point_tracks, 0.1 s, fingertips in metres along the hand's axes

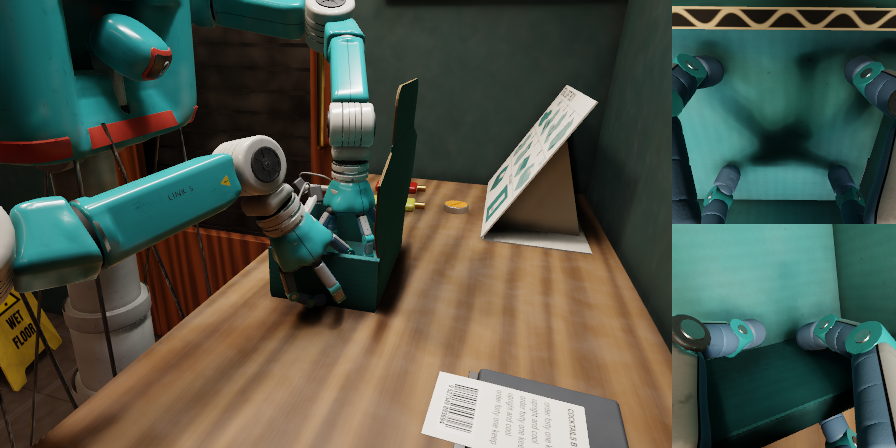R -5 92 647, 46 74 48, 39 31 -86, 29, tips 0 -24 121, 20 0 121, 0 18 120, -20 0 119. L 21 44 802, -1 94 35, -49 -31 82, 96, tips 0 54 123, 54 0 123, 0 -55 123, -55 0 123. Base. Camera 340, 1 -94 -35
0: (287.7, 225.3, 0.589)
1: (325.1, 281.8, 0.668)
2: (338.6, 297.0, 0.626)
3 thumb: (0.000, -0.024, 0.121)
4 index: (0.020, 0.000, 0.121)
5 middle: (0.000, 0.018, 0.120)
6 ring: (-0.020, 0.000, 0.119)
10: (348.8, 181.4, 0.761)
11: (331.2, 237.5, 0.850)
12: (365.6, 261.1, 0.755)
13 thumb: (0.000, 0.054, 0.123)
14 index: (0.054, 0.000, 0.123)
15 middle: (0.000, -0.055, 0.123)
16 ring: (-0.055, 0.000, 0.123)
base: (0.000, 0.000, 0.000)

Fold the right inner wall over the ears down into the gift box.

0: (286.9, 227.1, 0.587)
1: (325.4, 281.8, 0.668)
2: (339.2, 297.0, 0.627)
3 thumb: (0.000, -0.023, 0.121)
4 index: (0.019, 0.000, 0.121)
5 middle: (0.000, 0.017, 0.120)
6 ring: (-0.018, 0.000, 0.120)
10: (348.5, 186.8, 0.765)
11: (330.8, 242.0, 0.854)
12: (364.8, 266.2, 0.759)
13 thumb: (0.000, 0.054, 0.124)
14 index: (0.055, 0.000, 0.124)
16 ring: (-0.053, 0.000, 0.124)
